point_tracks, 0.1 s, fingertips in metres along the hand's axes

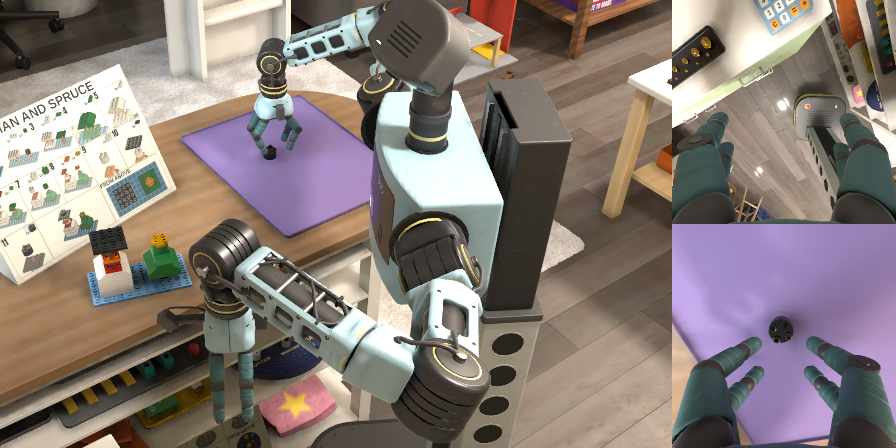R -143 -189 2090, -3 78 62, 92 -21 32, 45, tips 19 -31 131, 19 31 131, -19 31 131, -19 -31 131. L -142 207 1237, -3 78 63, -11 -63 77, 112, tips 19 66 131, 19 -66 131, -19 -66 131, -19 66 131. Base. Camera 1231, 3 -78 -63
0: (272.8, 96.8, 2.015)
1: (259.9, 144.3, 2.079)
2: (286.5, 139.1, 2.100)
3 thumb: (0.019, -0.031, 0.131)
4 index: (0.019, 0.031, 0.131)
5 middle: (-0.019, 0.031, 0.131)
6 ring: (-0.019, -0.031, 0.131)
10: (227.7, 311.2, 1.161)
11: (230.5, 338.6, 1.288)
12: (232.3, 411.4, 1.186)
13 thumb: (0.019, 0.066, 0.131)
14 index: (0.019, -0.066, 0.131)
15 middle: (-0.019, -0.066, 0.131)
16 ring: (-0.019, 0.066, 0.131)
base: (0.000, 0.000, 0.000)

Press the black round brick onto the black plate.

0: (273.0, 99.5, 2.020)
1: (260.0, 146.6, 2.084)
2: (286.7, 141.4, 2.105)
4 index: (0.019, 0.032, 0.131)
5 middle: (-0.019, 0.031, 0.132)
